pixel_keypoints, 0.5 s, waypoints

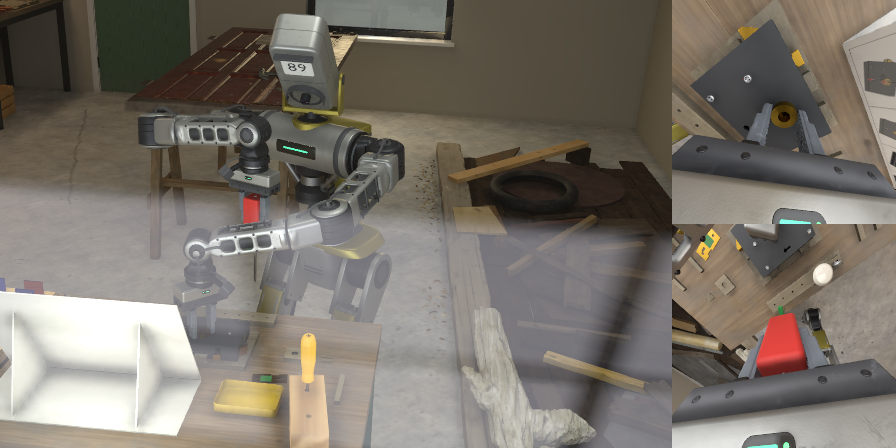R -188 -13 1934, -3 92 40, -87 -22 44, 42. L -300 237 1878, -3 92 40, -80 21 -57, 34. Base. Camera 1027, 3 -92 -39

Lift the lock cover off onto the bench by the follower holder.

R418416500427494501410486499 L365581498363654504370650493 B500500500
